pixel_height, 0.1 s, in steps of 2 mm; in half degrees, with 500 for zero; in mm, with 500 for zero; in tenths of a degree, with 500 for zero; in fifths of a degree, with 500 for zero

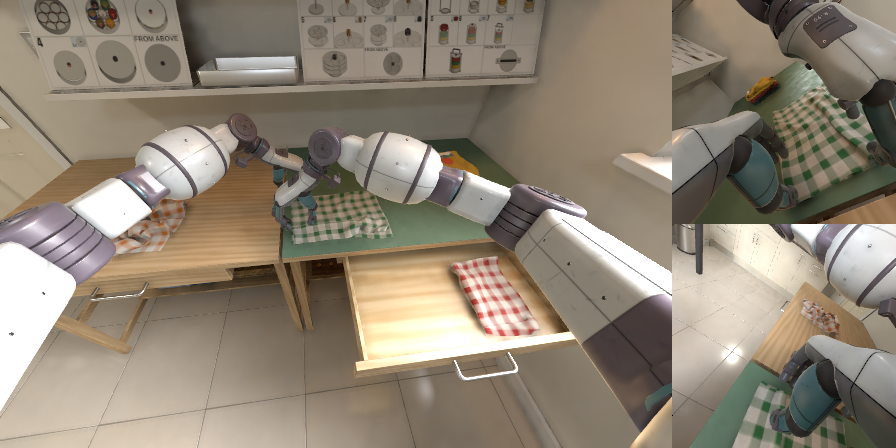R -113 483 480, 7 100 0, -99 7 -10, 47, tips 21 24 153, 30 92 155, 6 91 155. L -138 483 631, 9 100 2, -97 10 -21, 47, tips 21 -24 153, 30 -91 154, 6 -92 154. Base. Head -9 46. Camera 1323, 0 72 70, 100 0 0

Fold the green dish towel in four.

R298221420500500500501t500500500i500500500m500500500 L296190420500500500499t500500500i500500500m500500500 E499500
